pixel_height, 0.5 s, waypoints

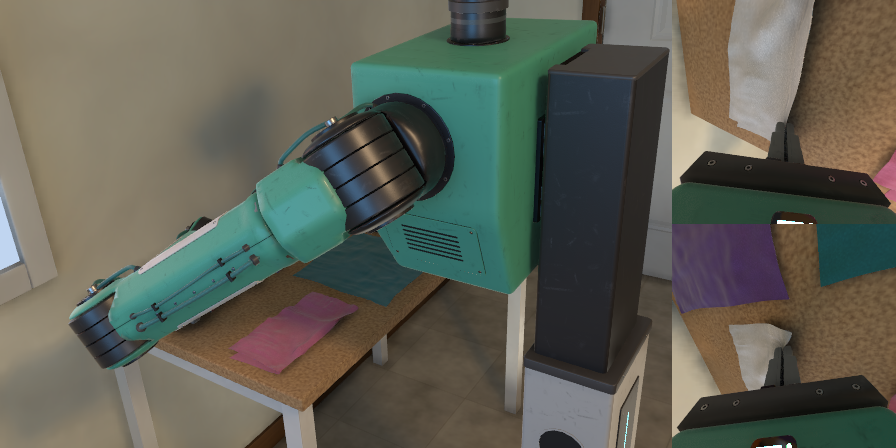R -243 756 1347, -33 91 24, 74 41 -54, 2. L -345 755 1208, -35 91 24, 74 42 -53, 2. Base. Camera 779, -3 43 90, 100 8 0

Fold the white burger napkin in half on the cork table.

R251277022500500500499 L194315023500500500501 B500500500
